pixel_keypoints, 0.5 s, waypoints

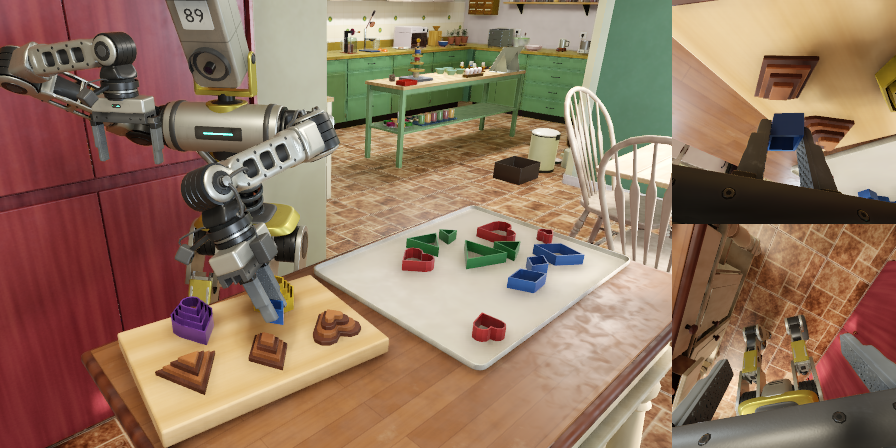R -422 -140 1053, -1 92 40, -99 -7 14, 110. L -96 129 790, 42 87 25, 26 -38 89, 27. Base. Camera 546, 1 -92 -40

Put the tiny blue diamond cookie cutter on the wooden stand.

R287309500 L395534505436626494423647501 B500500500
